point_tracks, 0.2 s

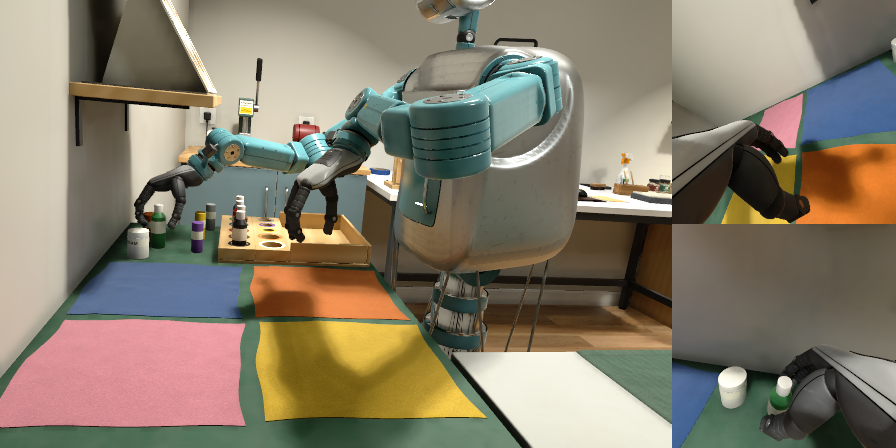R -382 -7 1088, -14 95 -29, -99 -12 9, 49, tips 15 15 125, 22 79 125, 4 79 125. L -39 9 843, -9 97 22, 66 -10 74, 60, tips 15 -10 124, 21 -85 125, 4 -84 125. Base. Camera 1131, 9 -97 -22
0: (169.2, 168.2, 1.123)
1: (171.8, 221.6, 1.085)
2: (140.8, 217.8, 1.091)
3: (0.015, 0.015, 0.125)
4: (0.022, 0.079, 0.125)
5: (0.004, 0.079, 0.125)
10: (317.7, 156.1, 0.817)
11: (327.7, 225.9, 0.873)
12: (294.1, 231.3, 0.814)
13: (0.015, -0.010, 0.124)
14: (0.021, -0.085, 0.125)
15: (0.004, -0.084, 0.125)
base: (0.000, 0.000, 0.000)

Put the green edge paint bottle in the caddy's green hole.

0: (169.2, 168.3, 1.123)
1: (170.7, 221.5, 1.085)
2: (141.8, 218.0, 1.091)
3: (0.015, 0.019, 0.125)
4: (0.021, 0.076, 0.125)
5: (0.004, 0.076, 0.125)
10: (317.7, 156.1, 0.817)
11: (327.7, 225.9, 0.873)
12: (294.0, 231.4, 0.814)
